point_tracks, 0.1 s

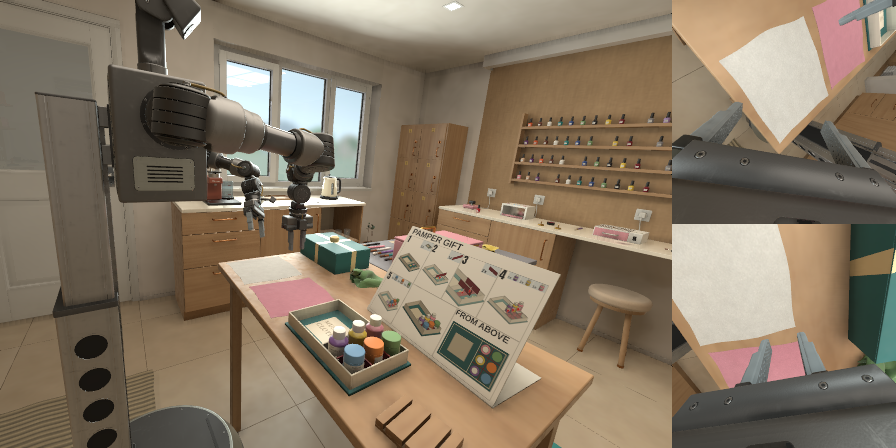R -153 87 1160, -7 97 22, 81 -7 58, 37. L -336 29 1274, 18 93 -32, -15 -29 -94, 110. Base. Camera 466, 8 -97 -22
0: (296.8, 215.1, 1.134)
1: (288.8, 246.3, 1.144)
2: (301.9, 244.7, 1.177)
10: (253.0, 204.1, 1.312)
11: (249.3, 225.5, 1.212)
12: (261.6, 233.8, 1.335)
base: (0.000, 0.000, 0.000)

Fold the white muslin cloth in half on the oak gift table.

0: (296.9, 215.1, 1.133)
1: (288.8, 246.4, 1.144)
2: (301.9, 244.7, 1.176)
10: (261.3, 206.6, 1.289)
11: (251.9, 231.8, 1.204)
12: (270.7, 236.2, 1.322)
